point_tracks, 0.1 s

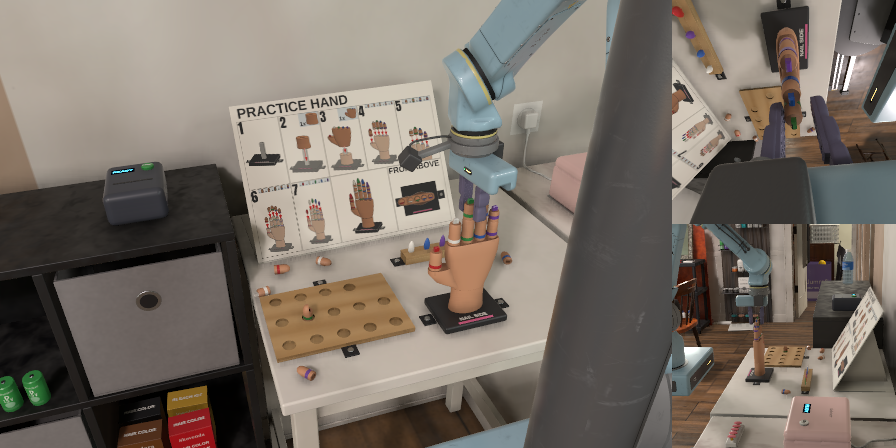R 195 -30 828, 5 86 52, 38 46 -80, 25. Base. Camera 608, -3 -86 -51
0: (472.9, 126.4, 0.766)
1: (458.2, 196.4, 0.846)
2: (475.5, 209.4, 0.809)
base: (0.000, 0.000, 0.000)

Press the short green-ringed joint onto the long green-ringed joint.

0: (472.3, 125.5, 0.767)
1: (457.7, 195.4, 0.847)
2: (474.9, 208.4, 0.811)
